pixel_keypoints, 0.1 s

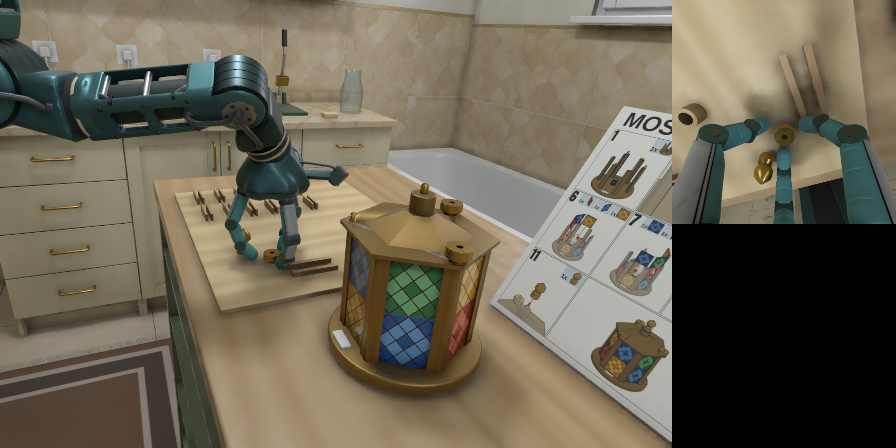R -94 40 659, -6 92 39, -44 32 -84, 41, tips 0 -29 152, 25 14 152, -25 14 152. Base. Camera 324, 7 -92 -39

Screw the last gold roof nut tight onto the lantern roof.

R436422500446529497425550503t500502500i499499500m502499500 B500500500
